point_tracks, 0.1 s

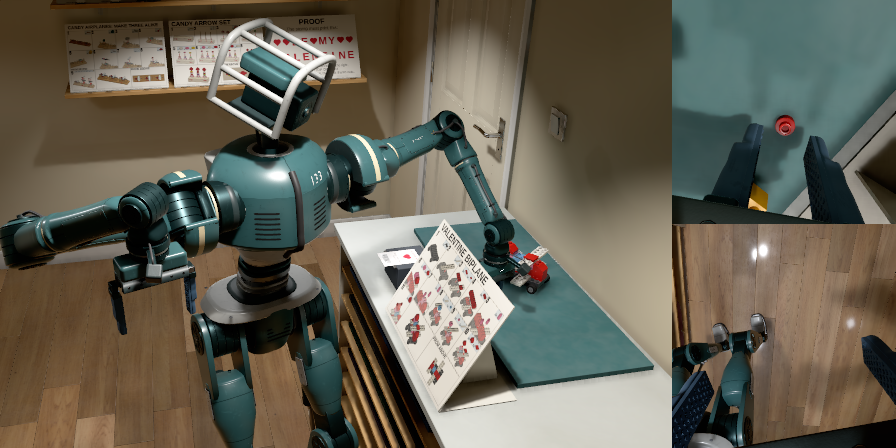R -305 156 1252, -1 89 46, -85 23 -47, 110. L 415 206 1971, -1 89 46, -83 25 -51, 32. Base. Camera 1136, 1 -89 -46
0: (148.8, 253.5, 1.197)
1: (192.2, 303.8, 1.282)
2: (118.4, 325.8, 1.221)
10: (494.2, 261.1, 1.917)
11: (482.4, 302.7, 1.958)
12: (496.3, 296.9, 1.985)
base: (0.000, 0.000, 0.000)

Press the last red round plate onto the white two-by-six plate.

10: (493.7, 265.1, 1.922)
11: (481.9, 306.5, 1.964)
12: (495.7, 300.6, 1.990)
